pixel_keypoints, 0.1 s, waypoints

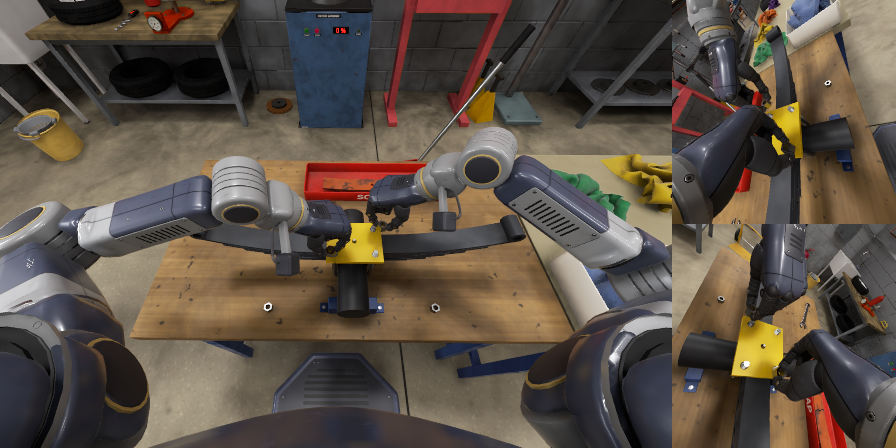R 100 -1 539, 0 56 83, -92 -32 22, 6, tips 15 32 124, 16 60 125, 7 45 63, -10 42 56, -22 41 51. L -11 52 508, 0 56 83, -93 31 -21, 5, tips 15 -33 124, 15 -61 126, 6 -45 63, -10 -42 56, -22 -42 51. Base. Head 0 56. Camera 643, 0 -56 -83

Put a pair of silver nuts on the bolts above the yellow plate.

R546438536542496531533491529t501511497i502491498m500499501r501499501l501500501 L496479529493534525501528523t501488496i502512496m500501501r500500500l501501501 B500500500 E498499
